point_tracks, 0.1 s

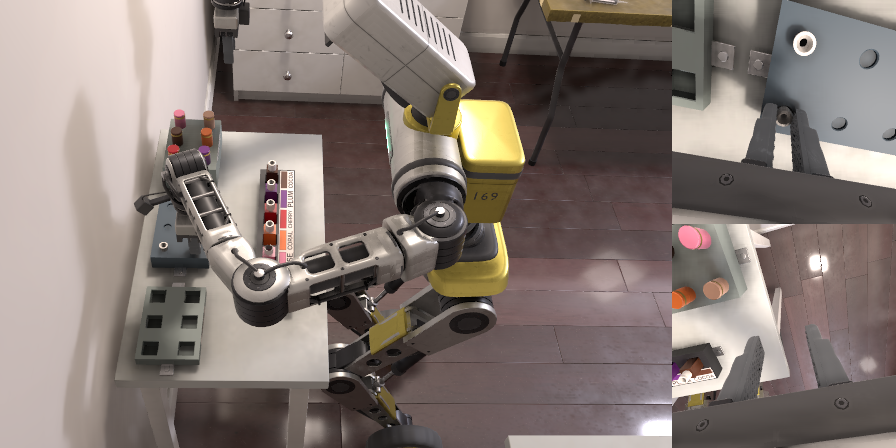R -232 -377 1536, -8 64 76, -3 -77 64, 40. L -275 38 1381, -8 64 77, -3 -77 64, 15. Base. Camera 1153, 8 -64 -76
0: (226.3, 1.1, 1.444)
1: (227.6, 58.2, 1.517)
2: (229.5, 41.3, 1.555)
10: (189.9, 202.0, 1.290)
11: (195.6, 235.6, 1.393)
12: (193.9, 249.7, 1.370)
base: (0.000, 0.000, 0.000)

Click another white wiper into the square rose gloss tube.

0: (226.4, 1.2, 1.444)
1: (227.6, 58.3, 1.517)
2: (229.5, 41.3, 1.555)
10: (189.8, 201.0, 1.287)
11: (195.1, 237.6, 1.386)
12: (194.2, 245.7, 1.373)
